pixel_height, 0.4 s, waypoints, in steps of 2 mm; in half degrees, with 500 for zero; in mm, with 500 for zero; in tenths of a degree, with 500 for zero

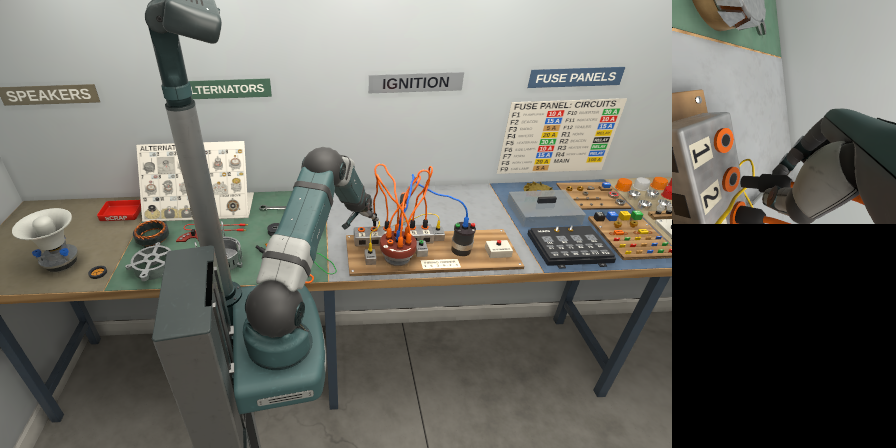R 114 920 1332, 57 79 24, -32 -5 94, 4, tips 13 32 124, 16 58 125, 7 45 63. Base. Camera 1895, -1 58 81, 100 2 0

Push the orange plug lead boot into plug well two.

R373216486501500499496t506531486i506471484m500500500 B500500500
